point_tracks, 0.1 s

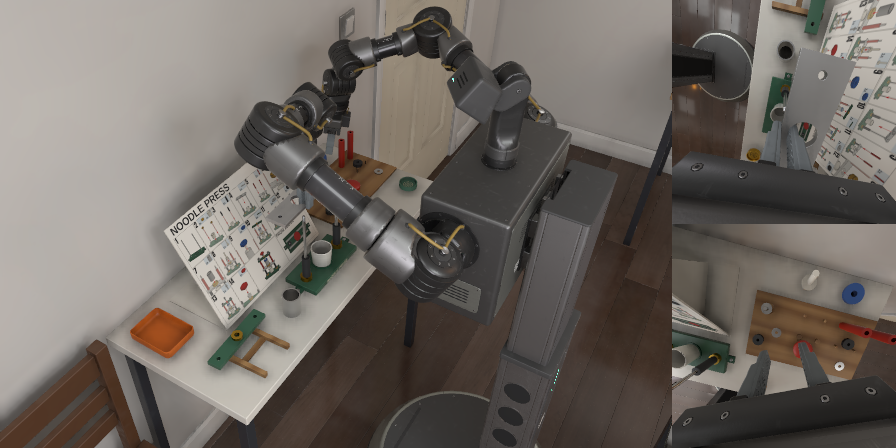R -17 -227 1973, -12 75 65, 8 -65 76, 40. L -73 -54 1668, 1 76 65, -85 -33 41, 9. Base. Camera 1322, -1 -75 -66
0: (334.2, 108.6, 1.895)
1: (328.2, 150.1, 1.950)
2: (330.0, 138.5, 1.996)
10: (302.8, 160.7, 1.590)
11: (300.0, 199.0, 1.674)
12: (310.1, 202.9, 1.662)
base: (0.000, 0.000, 0.000)

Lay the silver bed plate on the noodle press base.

0: (335.3, 102.7, 1.944)
1: (331.2, 143.3, 2.002)
2: (333.6, 131.9, 2.046)
10: (307.7, 156.0, 1.614)
11: (306.1, 194.3, 1.697)
12: (313.0, 197.0, 1.689)
